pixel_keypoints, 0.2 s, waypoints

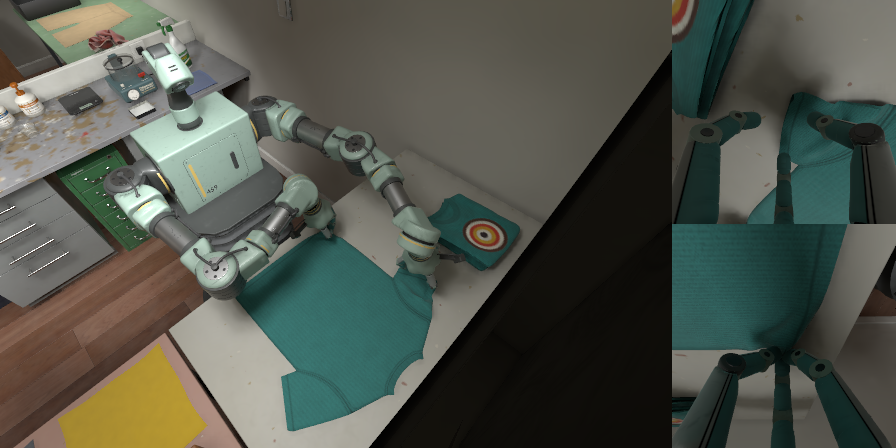R -23 12 1096, 29 40 87, -26 -84 48, 0, tips 0 -12 146, 3 3 148, -6 1 149. L 241 124 963, 26 41 88, 32 82 -48, 60, tips 0 38 146, 33 -19 146, -33 -19 147. Base. Camera 901, -6 -62 -78

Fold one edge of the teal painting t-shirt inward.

R479480500495518489489490511t500530478i461476458m541479457 L584542503593581506577545504t500500500i500501501m500500500 B500500500
